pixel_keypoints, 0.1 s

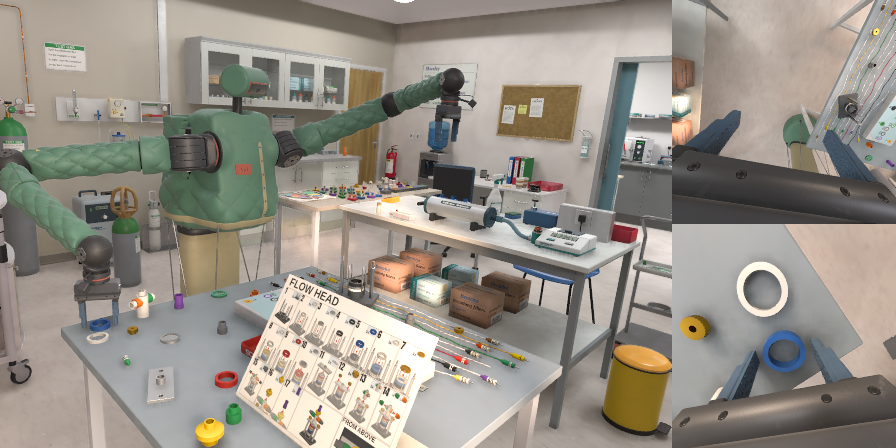R -668 276 1378, -5 97 23, -96 2 -29, 69. L 409 -317 1809, -5 97 24, -66 14 -74, 110. Base. Camera 642, 5 -97 -23

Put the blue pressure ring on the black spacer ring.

R262584500278642497252645502 L612322500599372500616371500 B500500500
